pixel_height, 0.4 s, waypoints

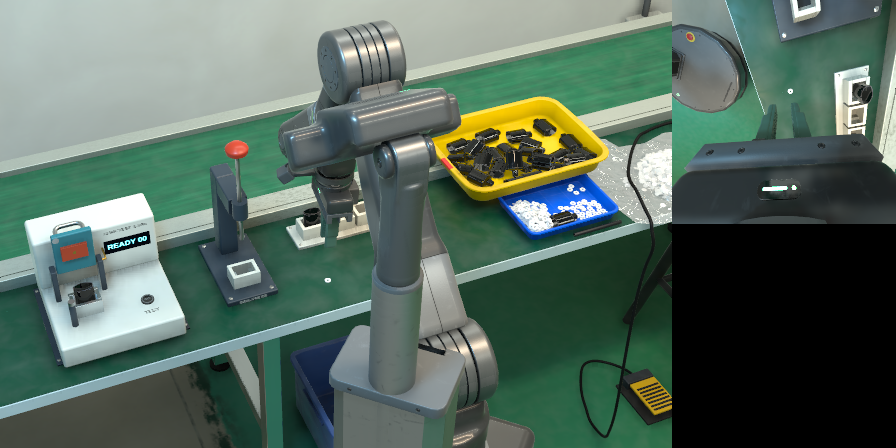R -2 1307 1557, -6 100 -2, -26 0 97, 20. Camera 1430, 1 63 77, 100 -1 0

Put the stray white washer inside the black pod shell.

R327267033501484500500
